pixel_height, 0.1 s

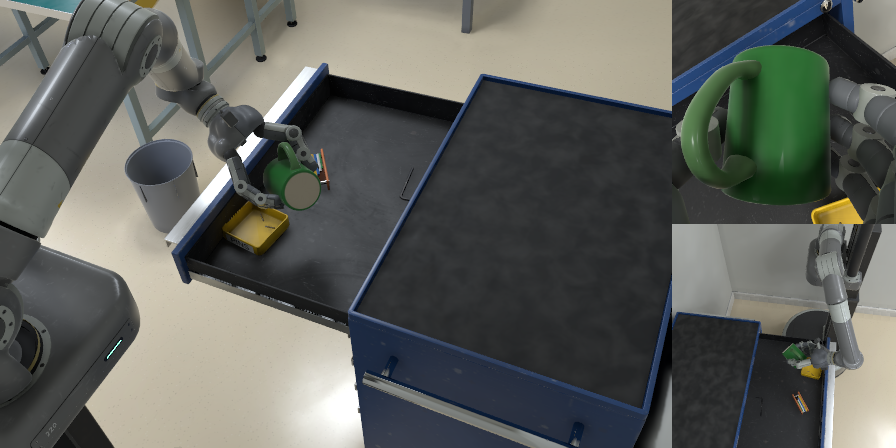R -167 904 950, 68 49 -54, -73 38 -57, 70, tips 0 -51 176, 30 40 178, 0 42 178, -30 37 178. Camera 1062, -6 73 68, 100 9 0

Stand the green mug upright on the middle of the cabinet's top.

R305173182524512484485t500532494i500482497m500482497r500483497
